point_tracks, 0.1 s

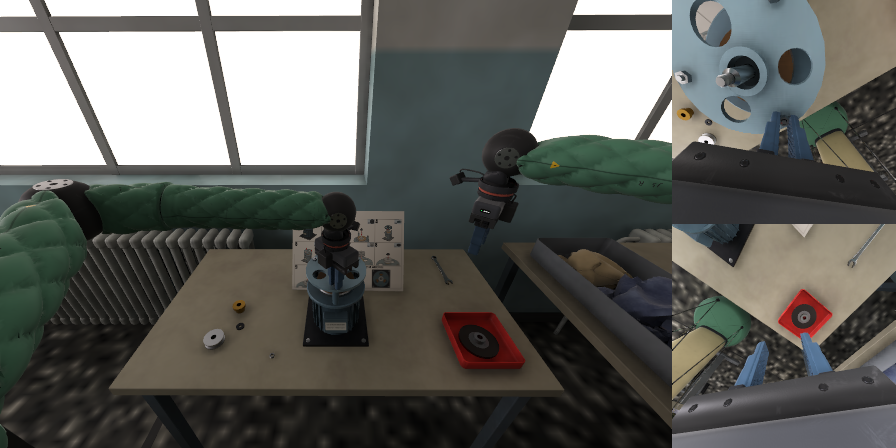R 327 45 585, 0 86 51, 64 -39 66, 46. L -1 152 665, -1 86 51, 67 38 -64, 12. Base. Head 0 30. Camera 709, 0 -86 -51
0: (493.0, 194.8, 0.524)
1: (472.4, 249.1, 0.563)
2: (480.3, 236.4, 0.606)
10: (335.0, 243.5, 0.604)
11: (338.9, 284.3, 0.654)
12: (330.6, 277.9, 0.675)
base: (0.000, 0.000, 0.000)
head: (0.001, 0.525)

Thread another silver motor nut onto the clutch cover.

0: (493.0, 194.9, 0.524)
1: (472.6, 249.1, 0.563)
2: (480.4, 236.4, 0.607)
10: (335.2, 243.2, 0.604)
11: (341.2, 285.6, 0.649)
12: (329.1, 276.2, 0.680)
head: (-0.002, 0.526)
